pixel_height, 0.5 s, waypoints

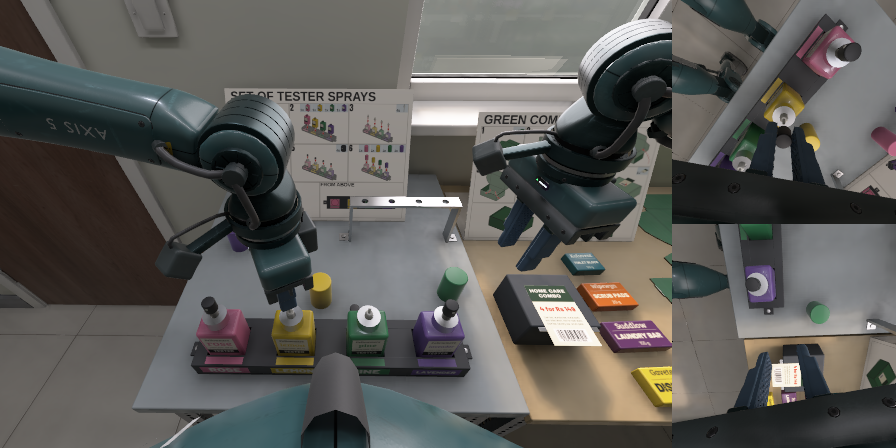R 231 284 242, 1 100 0, -18 1 98, 30. L -66 325 205, 0 100 0, -43 0 91, 17. Base. Head 0 45. Camera 507, 0 70 71, 100 0 0

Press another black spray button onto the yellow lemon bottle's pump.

R517249223500500501500 L283295175500500500493 B500500500
